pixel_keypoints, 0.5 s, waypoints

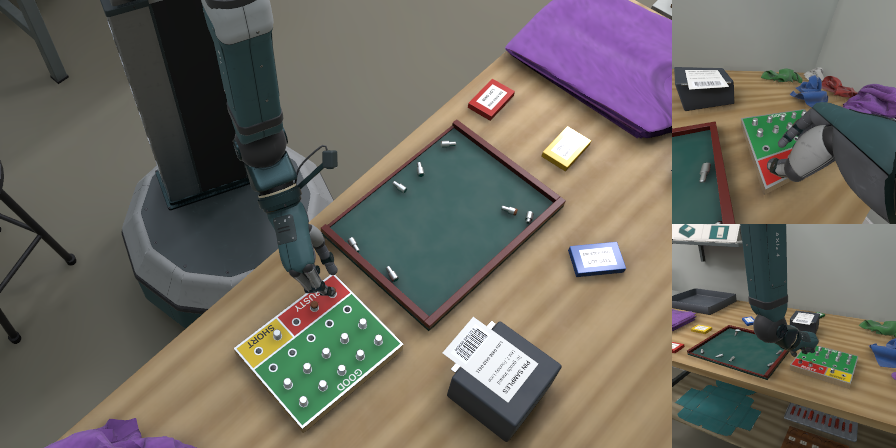R -10 85 1210, 49 57 66, -12 80 -59, 12, tips 15 27 124, 15 66 126, 7 44 71. Camera 1133, -1 -54 -84

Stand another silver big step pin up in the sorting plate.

R540420532545482541554498544t500501500i500499500m500500503
